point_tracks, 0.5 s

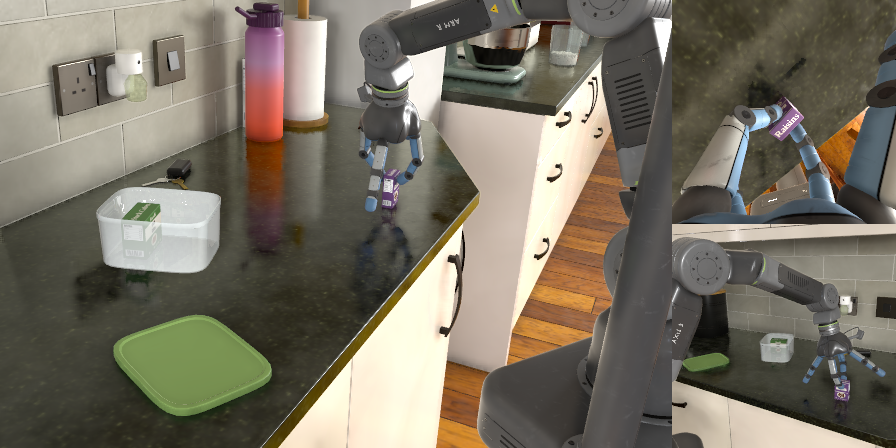R 95 -86 1288, 5 79 62, 94 17 -29, 17, tips 0 -14 148, 115 0 129, 1 19 148, -115 0 129. Camera 477, 4 -92 -39
0: (389.2, 113.5, 1.214)
1: (379.4, 172.1, 1.293)
2: (399.7, 175.3, 1.282)
3: (0.000, -0.014, 0.148)
4: (0.115, 0.000, 0.129)
5: (0.001, 0.019, 0.148)
6: (-0.115, 0.000, 0.129)

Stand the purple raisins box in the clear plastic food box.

0: (385.0, 93.0, 1.190)
1: (379.0, 154.7, 1.267)
2: (390.5, 156.2, 1.262)
3: (0.000, -0.005, 0.143)
4: (0.105, 0.000, 0.137)
5: (0.000, 0.007, 0.142)
6: (-0.105, 0.000, 0.137)
